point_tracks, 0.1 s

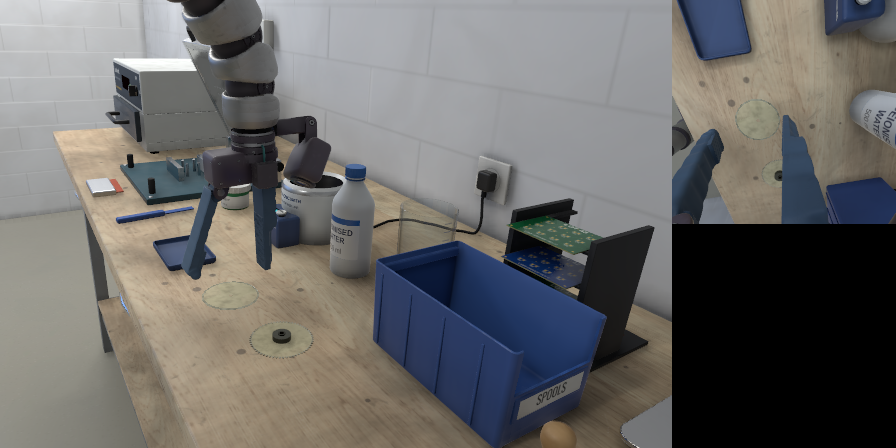R -121 57 830, -1 92 38, 85 -20 49, 100. Camera 416, 4 -93 -37
0: (255.0, 187.5, 0.784)
1: (223.1, 267.8, 0.801)
2: (292.4, 250.6, 0.859)

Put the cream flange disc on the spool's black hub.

0: (255.0, 202.7, 0.792)
1: (223.5, 281.9, 0.809)
2: (292.1, 263.8, 0.867)
